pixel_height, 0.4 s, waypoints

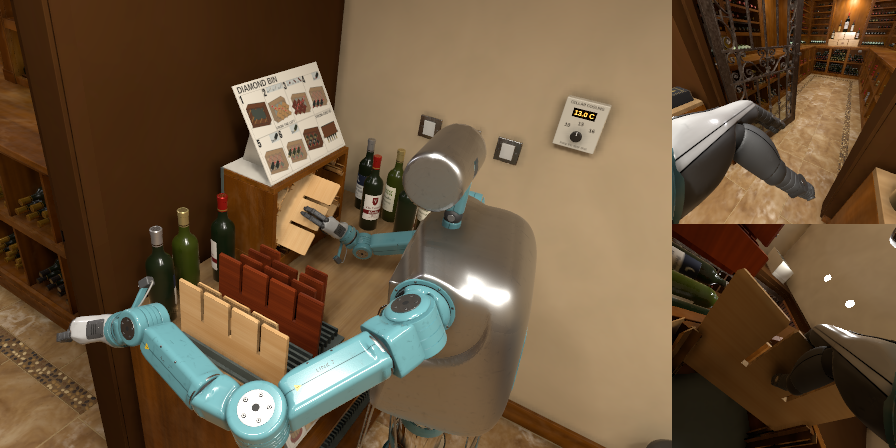R -15 843 1422, -87 -21 45, -20 -69 -70, 4, tips 14 38 124, 20 56 125, 4 57 125. L -420 798 799, -19 75 63, 97 3 25, 96, tips 16 9 124, 21 -100 126, 4 -103 126. Base. Camera 1053, 5 52 85, 100 -10 0

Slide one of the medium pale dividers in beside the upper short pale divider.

R289206210500500500496t501517494i499488495m500494497 L097330255500500500501t500501501i500498499m500500500 B500500500
